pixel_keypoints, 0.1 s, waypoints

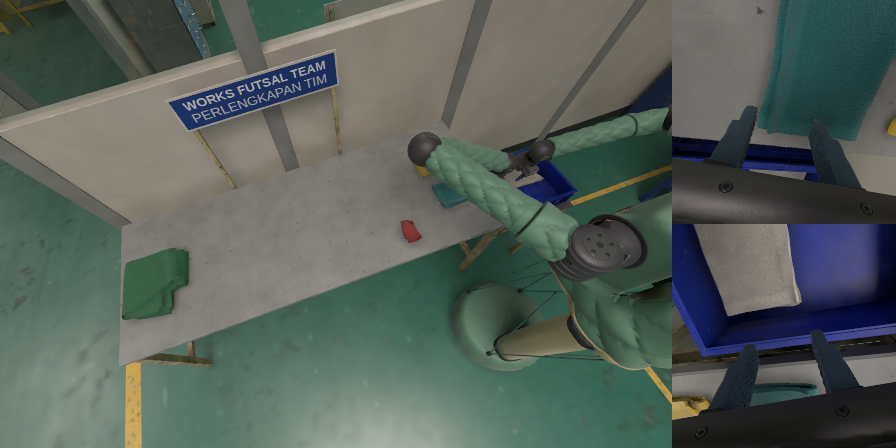R 905 -252 1476, 3 33 94, 34 88 -32, 50. L 747 -196 1463, 4 32 95, -34 -88 32, 50. Base. Camera 2160, -9 -46 -88

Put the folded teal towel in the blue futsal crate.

R681411499664421499671438500 L649429499634437499641454499 B500499500
